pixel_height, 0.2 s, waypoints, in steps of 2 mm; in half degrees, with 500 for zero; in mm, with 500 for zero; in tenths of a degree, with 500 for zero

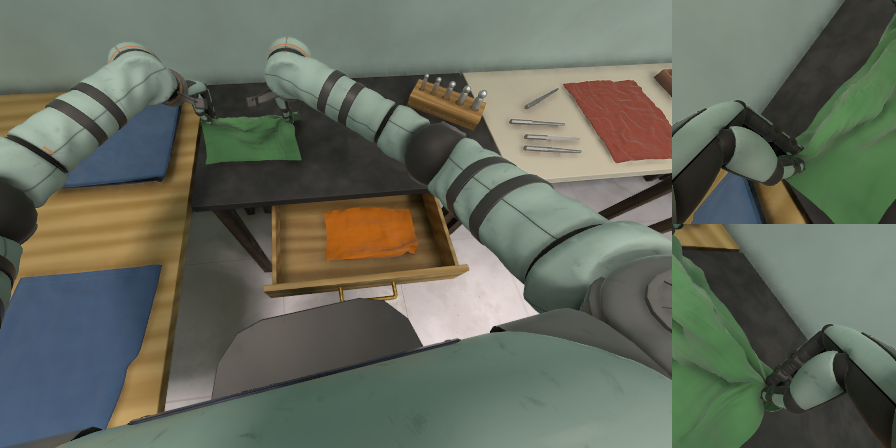R -110 474 522, 0 100 0, -27 0 96, 0, tips 14 25 104, 18 37 104, 4 38 104. L -293 473 502, 0 100 0, -7 0 -100, 0, tips 14 -30 104, 22 -39 105, 3 -45 104. Base. Camera 1343, 3 91 42, 100 -3 0

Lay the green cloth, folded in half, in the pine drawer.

R286110440t500514496i499493497m501498498 L208114440500500500501t500487496i495509496m500503498 B500500500
